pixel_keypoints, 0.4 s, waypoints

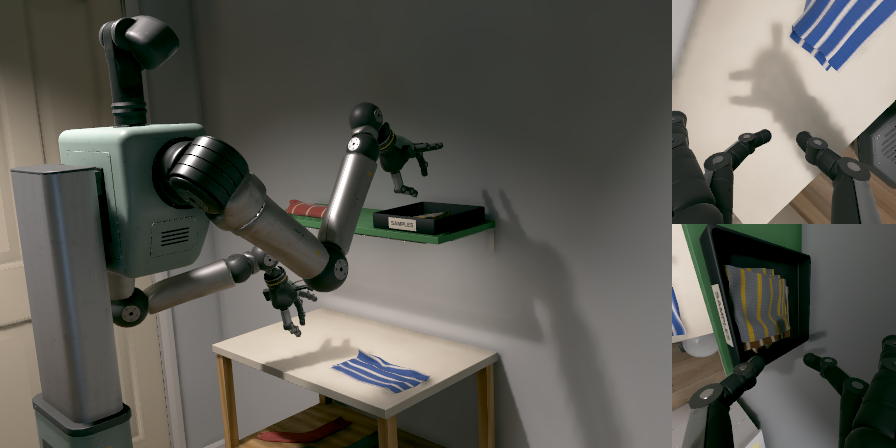R 200 -104 1704, 57 56 60, 44 -83 35, 44, tips 0 -31 145, 23 102 129, 0 30 146, -23 102 129. L -100 276 1898, 35 83 43, -21 51 -83, 28, tips 0 23 145, 23 -102 129, 0 -22 146, -23 -103 129. Base. Camera 701, -6 -98 -18

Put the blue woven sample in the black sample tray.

R521417471545477475555439474t500500500i500500500m500500500r500500500 L446598500460659498465640502t500500499i500500500m500499500r500501500 B500500500
